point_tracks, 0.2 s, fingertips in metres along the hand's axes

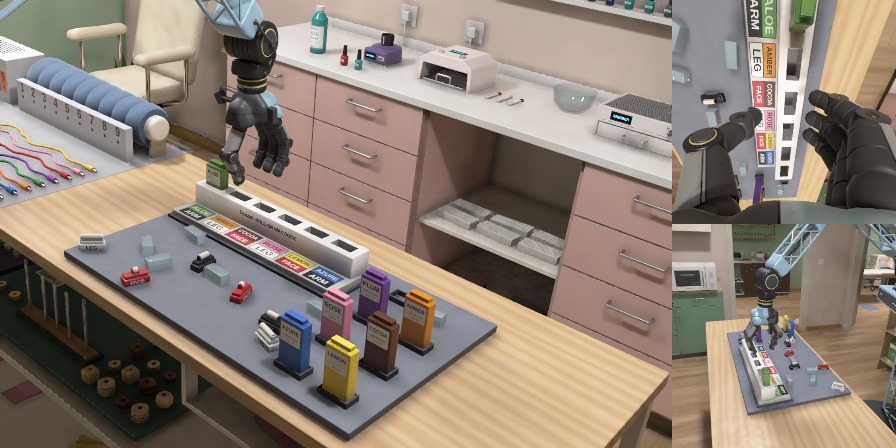R -174 -117 1716, -3 87 49, 66 -35 67, 59, tips 0 -42 176, 30 40 178, 0 40 178, -30 40 178. Camera 1692, 8 -89 -44
0: (251.6, 114.2, 1.658)
1: (238.9, 173.4, 1.690)
2: (266.1, 161.9, 1.743)
3 thumb: (0.000, -0.042, 0.176)
4 index: (0.030, 0.040, 0.178)
5 middle: (0.000, 0.040, 0.178)
6 ring: (-0.030, 0.040, 0.178)

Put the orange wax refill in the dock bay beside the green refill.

0: (268.7, 119.4, 1.618)
1: (255.0, 180.0, 1.649)
2: (282.5, 168.2, 1.703)
4 index: (0.030, 0.041, 0.178)
5 middle: (0.000, 0.041, 0.178)
6 ring: (-0.030, 0.041, 0.178)
